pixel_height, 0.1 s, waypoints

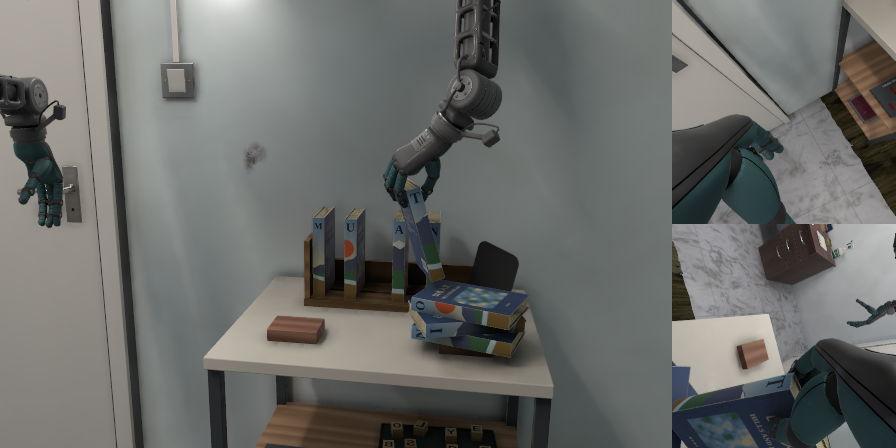R 147 228 1198, 2 86 50, -96 16 -23, 21, tips 17 31 124, 22 67 125, 4 67 125, -13 67 121. L -583 261 1242, -1 83 -56, -9 -56 -83, 96, tips 15 12 123, 21 -106 124, 4 -106 125, -13 -107 122. Base. Camera 507, 0 23 97, 100 0 0

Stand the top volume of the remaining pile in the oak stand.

R377230208514527535485t500533485i499481494m500491497r500497499 L039209246500500500500t500500500r500500500 B500500500
